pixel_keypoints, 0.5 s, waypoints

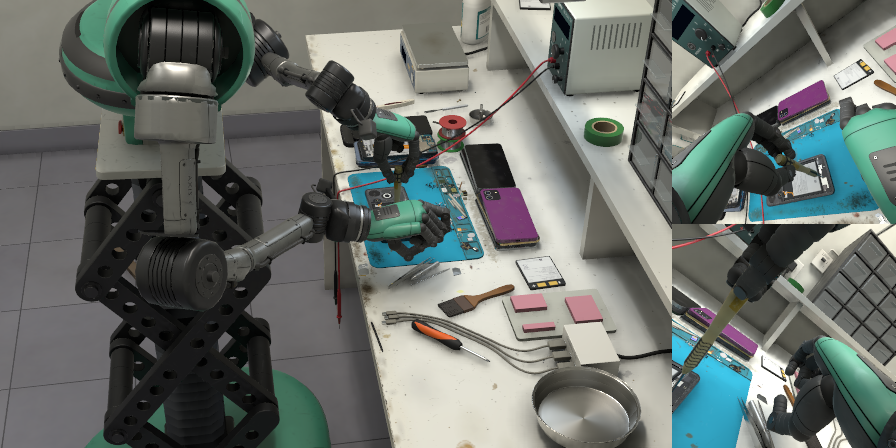R 163 36 1797, 62 59 52, 77 -57 -27, 16, tips 17 25 106, 17 68 107, 6 44 74, -10 41 66, -21 39 60. L 102 -83 1826, 5 78 63, -92 28 -27, 5, tips 15 -38 124, 24 -57 125, 6 -58 125, -10 -43 56, -22 -42 51. Base. Camera 1888, -1 -81 -58

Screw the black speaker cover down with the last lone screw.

R553465500t500500501i500500500m500500500r500500500l500500500 L557334502553427501565422500t501493498i499505498m500504498r500500501l501501500 B500500500
